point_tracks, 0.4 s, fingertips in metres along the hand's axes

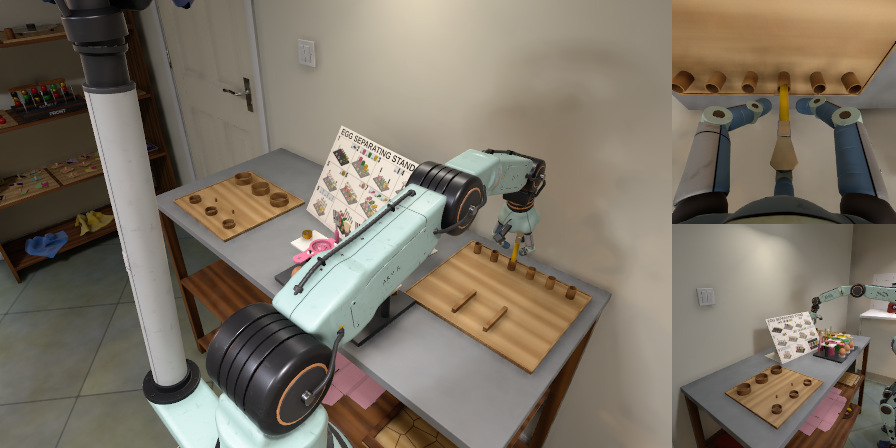R 470 53 1133, 24 67 70, -26 -65 71, 33, tips 0 -25 146, 21 12 146, -21 12 146. Base. Camera 1596, -2 -83 -55
0: (518.4, 211.7, 1.049)
1: (521.8, 250.5, 1.114)
2: (510.4, 236.4, 1.152)
3 thumb: (0.000, -0.025, 0.146)
4 index: (0.021, 0.012, 0.146)
5 middle: (-0.021, 0.012, 0.146)
base: (0.000, 0.000, 0.000)

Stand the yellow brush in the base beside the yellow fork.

0: (517.9, 213.5, 1.052)
1: (520.8, 251.4, 1.119)
2: (510.5, 238.6, 1.153)
3 thumb: (0.000, -0.021, 0.146)
4 index: (0.017, 0.010, 0.146)
5 middle: (-0.017, 0.010, 0.146)
